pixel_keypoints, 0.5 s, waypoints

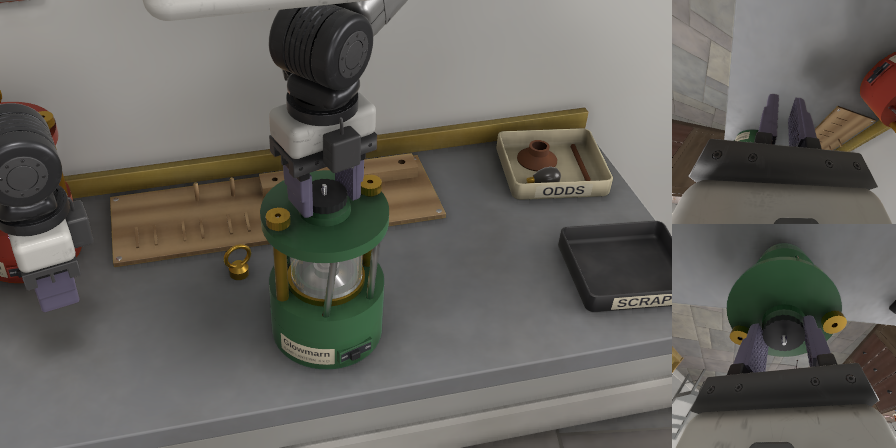R -12 -36 933, 1 76 65, 87 -33 38, 46. L -293 67 929, 1 75 66, -41 -60 69, 16. Base. Camera 786, 0 -76 -65

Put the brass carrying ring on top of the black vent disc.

R486271485454440484522404490 L217449518239546530245615501 B500500500
